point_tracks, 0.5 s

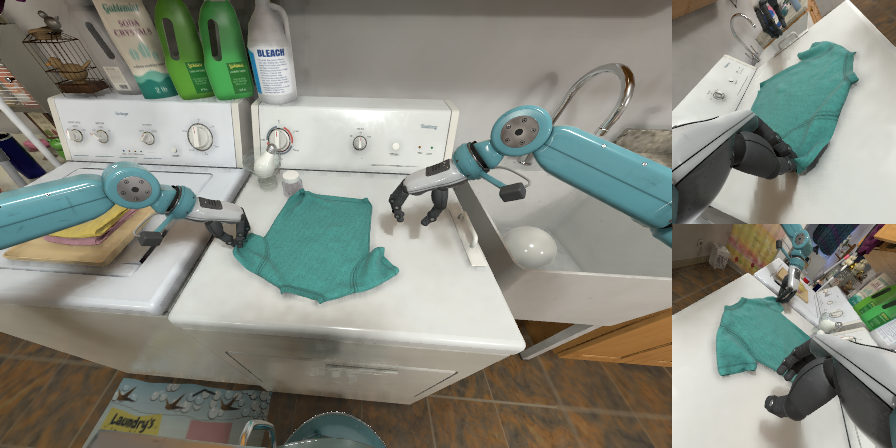R 165 -13 480, 0 70 72, -95 -23 22, 35, tips 15 22 124, 21 71 125, 4 72 125. L -235 43 532, 0 69 72, -86 36 -35, 0, tips 13 -41 125, 22 -50 125, 6 -49 124. Base. Camera 1355, 0 -70 -72
0: (428.9, 167.9, 0.394)
1: (425.4, 219.8, 0.473)
2: (399.0, 214.1, 0.486)
3: (0.015, 0.022, 0.124)
4: (0.021, 0.071, 0.125)
5: (0.004, 0.072, 0.125)
10: (217.1, 202.5, 0.446)
11: (231.9, 242.6, 0.529)
12: (240.4, 239.3, 0.536)
13: (0.013, -0.041, 0.125)
14: (0.022, -0.050, 0.125)
15: (0.006, -0.049, 0.124)
base: (0.000, 0.000, 0.000)

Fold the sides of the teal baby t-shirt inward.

0: (418.0, 192.0, 0.389)
1: (414.8, 239.4, 0.471)
2: (388.0, 234.3, 0.479)
3: (0.015, 0.021, 0.124)
4: (0.021, 0.072, 0.125)
5: (0.004, 0.073, 0.125)
10: (217.1, 202.5, 0.446)
11: (231.9, 242.6, 0.529)
12: (240.5, 239.3, 0.536)
13: (0.020, -0.076, 0.107)
14: (0.018, -0.026, 0.114)
15: (0.005, -0.039, 0.119)
